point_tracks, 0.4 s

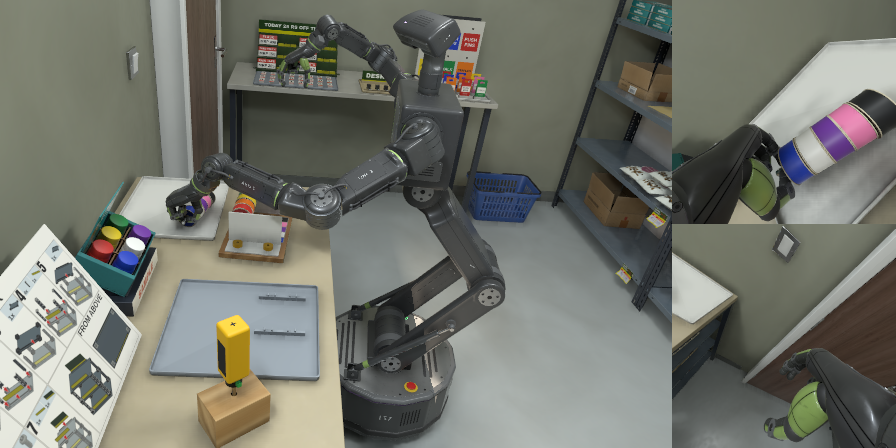R -146 -495 1882, -8 87 49, -99 -11 2, 64, tips 15 7 125, 23 86 126, 7 86 125, -10 41 65, -22 39 59. L -419 -2 1482, -9 86 50, 98 16 -10, 0, tips 18 -36 106, 19 -56 109, 6 -45 63, -10 -44 56, -22 -40 53. Base. Camera 1652, 9 -86 -50
0: (295.2, 47.3, 1.823)
1: (305.4, 83.6, 1.881)
2: (281.7, 81.1, 1.883)
3: (0.015, 0.007, 0.125)
4: (0.023, 0.086, 0.126)
5: (0.007, 0.086, 0.125)
6: (-0.010, 0.041, 0.065)
7: (-0.022, 0.039, 0.059)
10: (181.6, 183.4, 1.422)
11: (187.2, 222.8, 1.481)
12: (180.3, 221.6, 1.483)
13: (0.018, -0.036, 0.106)
14: (0.019, -0.056, 0.109)
15: (0.006, -0.045, 0.063)
16: (-0.010, -0.044, 0.056)
17: (-0.022, -0.040, 0.053)
base: (0.000, 0.000, 0.000)

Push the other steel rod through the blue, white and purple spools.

0: (295.2, 47.3, 1.824)
1: (305.4, 83.6, 1.882)
2: (281.7, 81.1, 1.883)
6: (-0.010, 0.041, 0.066)
10: (181.1, 183.8, 1.419)
11: (189.1, 223.7, 1.478)
12: (177.7, 221.7, 1.481)
13: (0.018, -0.028, 0.107)
14: (0.017, -0.066, 0.108)
15: (0.006, -0.044, 0.069)
16: (-0.010, -0.042, 0.061)
17: (-0.021, -0.040, 0.056)
